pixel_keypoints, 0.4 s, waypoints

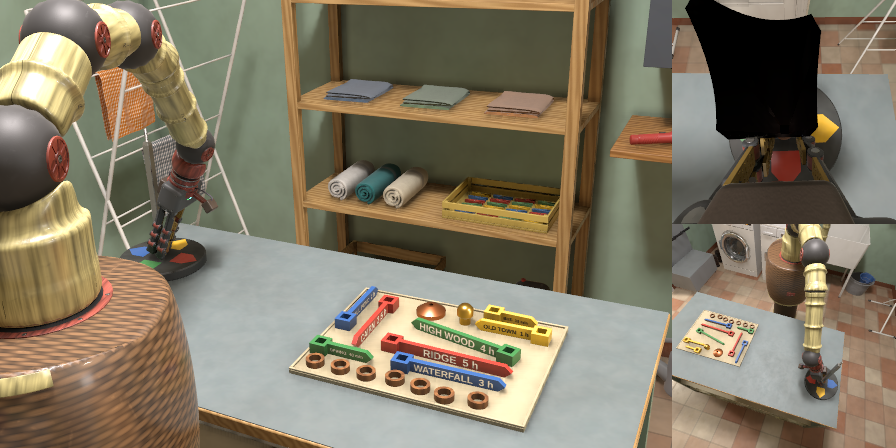R -397 47 1840, -36 77 52, 41 -37 84, 31. Base. Camera 1619, -4 -92 -39

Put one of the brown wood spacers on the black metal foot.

R341470500322537502333526499 B500500500
